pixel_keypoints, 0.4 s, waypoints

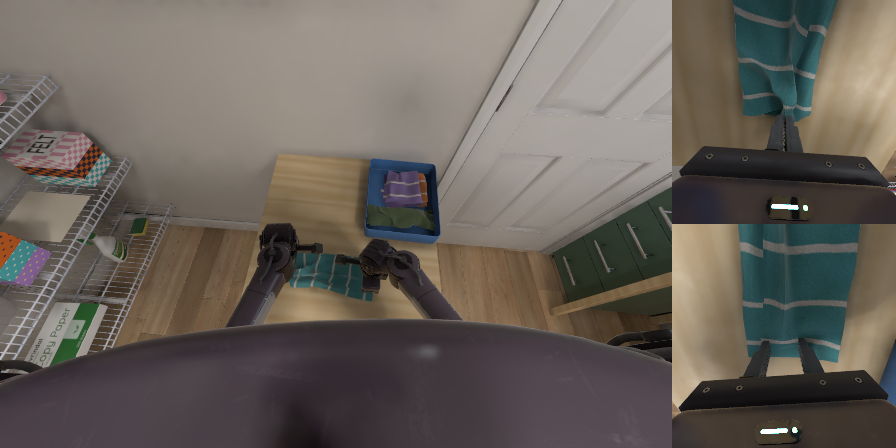R 98 179 832, 0 49 87, 10 -87 48, 40. L -134 134 819, 0 49 87, -10 87 -49, 2. Base. Camera 1589, 0 -49 -87

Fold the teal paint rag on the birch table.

R535565501530601498531569503 L448539490454566494455560489 B500500500
